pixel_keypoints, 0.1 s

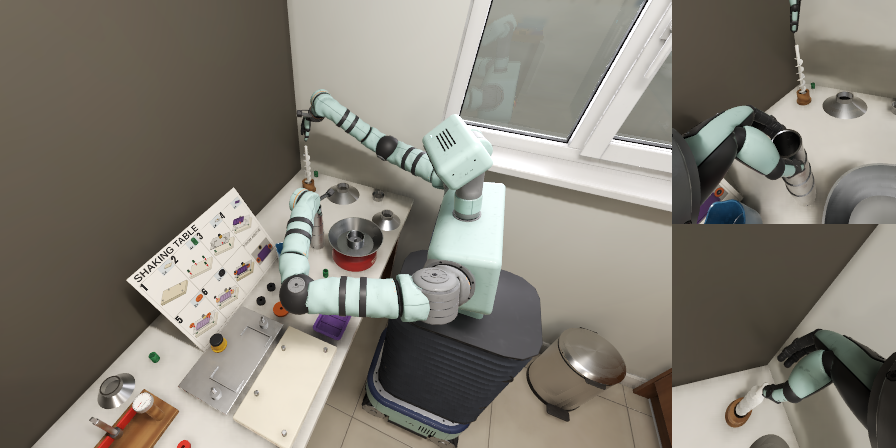R -129 -364 1287, -26 75 61, -25 -66 70, 38, tips 12 14 105, 18 64 106, 3 65 105. L -71 -50 1101, 40 41 82, 62 54 -57, 32, tips 13 -15 105, 18 -59 105, 4 -60 106. Base. Camera 898, 0 -73 -69

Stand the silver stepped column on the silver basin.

R474324500469373497467361503t500500500i500501500m499499500 L462451498482480502476473495t503472492i499519494m500511497 B500500500
